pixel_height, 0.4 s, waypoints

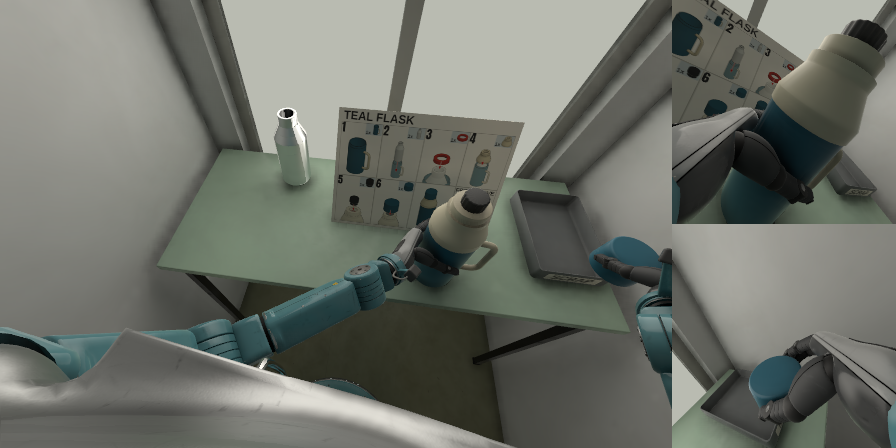R 513 432 216, 7 59 80, 100 0 -9, 68, tips 15 6 124, 23 88 125, 6 89 125. L 247 531 292, 95 31 -2, -2 1 -100, 96, tips 16 1 126, 21 -116 116, 5 -113 123. Camera 642, 0 83 56, 100 0 0

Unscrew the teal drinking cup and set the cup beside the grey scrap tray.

R583283107500537500485t504551486i498474497m499473494 L446250108500500501489t499457498i500513504m499527502
